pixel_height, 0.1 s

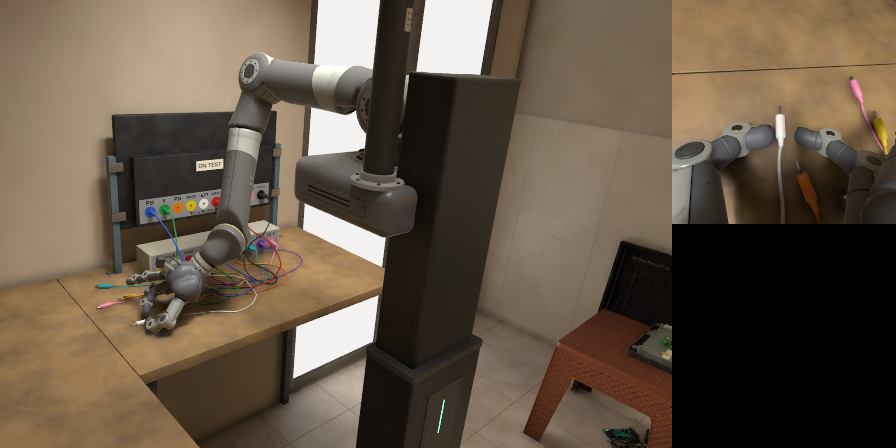R -404 662 1099, -67 70 -25, -48 -15 86, 21, tips 0 -23 158, 30 124 157, 0 21 160, -30 125 157. Base. Camera 675, 3 33 94, 100 -8 0

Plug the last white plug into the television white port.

R145318011500500500495t500504500i500500500m500495500r500500500 B500500500
